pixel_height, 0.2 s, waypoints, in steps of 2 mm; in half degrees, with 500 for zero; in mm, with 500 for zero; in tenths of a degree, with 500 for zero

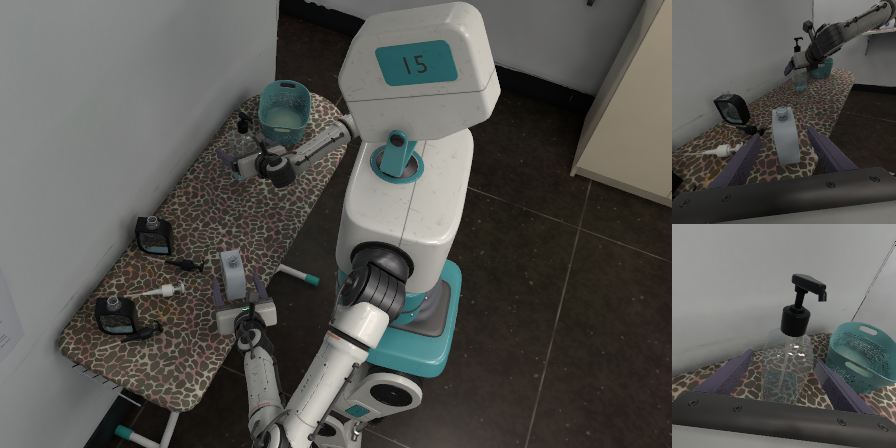R -127 1417 1379, -46 46 76, 85 -1 52, 110. L -99 1416 929, -24 41 88, 96 0 27, 85. Base. Camera 2207, 8 78 62, 100 -10 0

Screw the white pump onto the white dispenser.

R239146395500500500501 L235281395 B500500500
